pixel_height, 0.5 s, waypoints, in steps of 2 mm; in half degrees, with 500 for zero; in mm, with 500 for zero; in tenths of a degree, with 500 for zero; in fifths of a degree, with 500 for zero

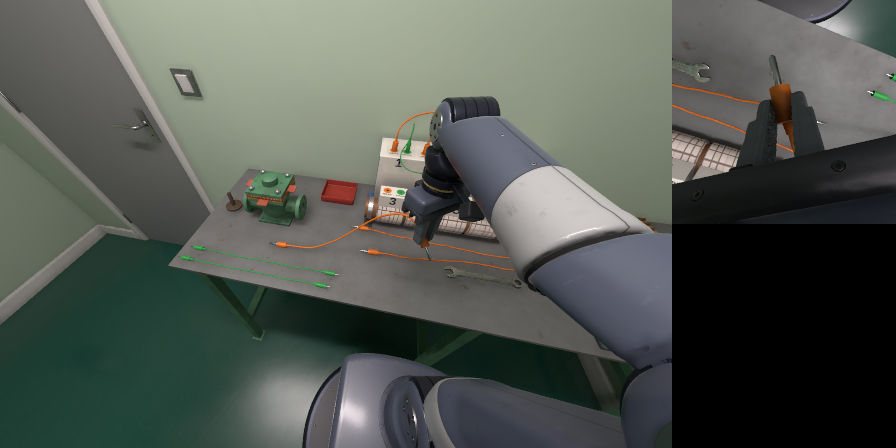R 182 362 293, 3 100 -7, -91 0 -42, 15. Base. Head 12 48. Camera 1453, 0 74 67, 100 0 0

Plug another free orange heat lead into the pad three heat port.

R428215558530531509485 B500500500
